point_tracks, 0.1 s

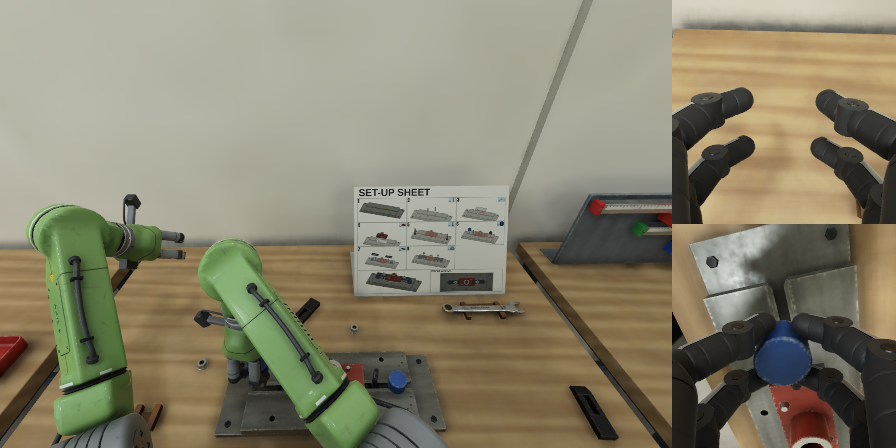R -144 266 563, 0 81 58, 17 -57 80, 9, tips 20 -12 144, 18 13 145, -18 12 144, -18 -13 145. L -385 54 682, -1 16 99, 100 -1 1, 39, tips 18 28 146, 18 -28 146, -18 -28 146, -18 28 146. Base. Camera 648, 0 -82 -57
0: (246.8, 325.9, 0.493)
1: (254.6, 373.3, 0.551)
2: (260.4, 358.5, 0.574)
3: (0.020, -0.012, 0.144)
4: (0.018, 0.013, 0.145)
5: (-0.018, 0.012, 0.144)
6: (-0.018, -0.013, 0.145)
10: (129.3, 241.5, 0.563)
11: (177.7, 246.8, 0.682)
12: (151.1, 247.2, 0.681)
13: (0.018, 0.028, 0.146)
14: (0.018, -0.028, 0.146)
15: (-0.018, -0.028, 0.146)
16: (-0.018, 0.028, 0.146)
base: (0.000, 0.000, 0.000)

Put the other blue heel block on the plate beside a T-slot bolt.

0: (248.0, 323.4, 0.499)
1: (256.4, 368.4, 0.560)
2: (260.3, 358.4, 0.577)
3: (0.018, 0.008, 0.133)
4: (0.018, -0.019, 0.126)
5: (-0.018, -0.019, 0.125)
6: (-0.018, 0.019, 0.126)
10: (132.0, 240.9, 0.571)
11: (179.3, 246.5, 0.690)
12: (153.1, 246.9, 0.689)
base: (-0.004, 0.000, 0.000)
